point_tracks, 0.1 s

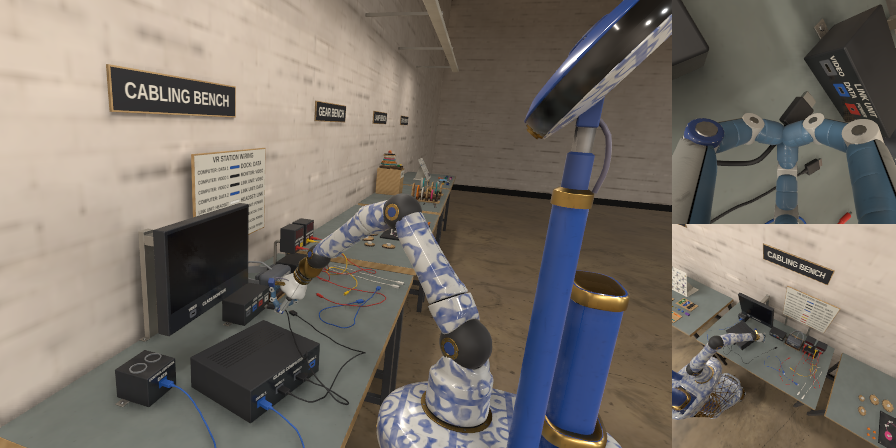R -194 274 1348, -57 70 43, 4 -50 86, 0, tips 0 -8 134, 5 3 132, -6 7 135. Base. Camera 702, 6 -97 -24
0: (295.0, 283.1, 1.296)
1: (275.4, 308.5, 1.339)
2: (276.4, 304.4, 1.356)
3: (0.000, -0.008, 0.134)
4: (0.005, 0.003, 0.132)
5: (-0.006, 0.007, 0.135)
base: (0.000, 0.000, 0.000)

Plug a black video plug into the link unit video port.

0: (291.7, 287.8, 1.333)
1: (271.6, 315.3, 1.362)
2: (273.4, 305.7, 1.403)
3: (0.000, 0.016, 0.112)
4: (-0.020, -0.012, 0.102)
5: (0.021, -0.012, 0.098)
